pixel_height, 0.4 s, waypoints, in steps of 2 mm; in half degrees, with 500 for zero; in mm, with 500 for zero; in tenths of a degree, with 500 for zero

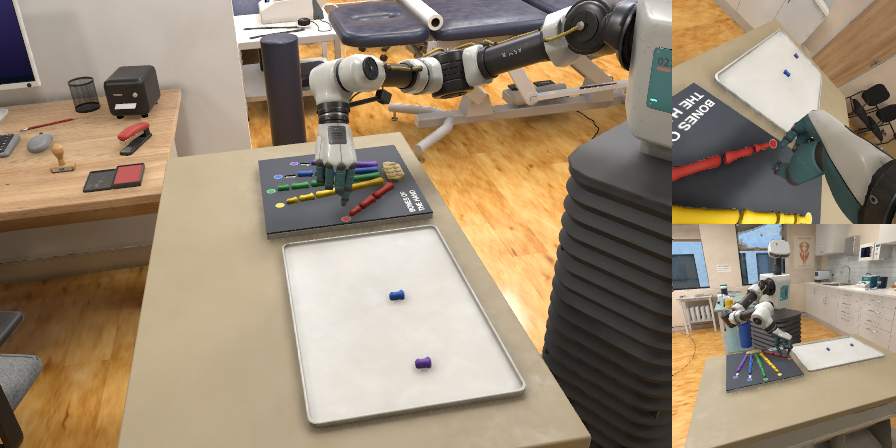R -20 598 1090, -8 100 0, 12 1 -99, 11, tips 15 28 124, 15 65 126, 6 44 74, -10 40 66, -21 39 59. Base. Camera 1458, -3 52 85, 100 6 0

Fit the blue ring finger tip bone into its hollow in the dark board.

R369233430499498508499t501499500i500501500m500500501r500500500l500500500 B500500500
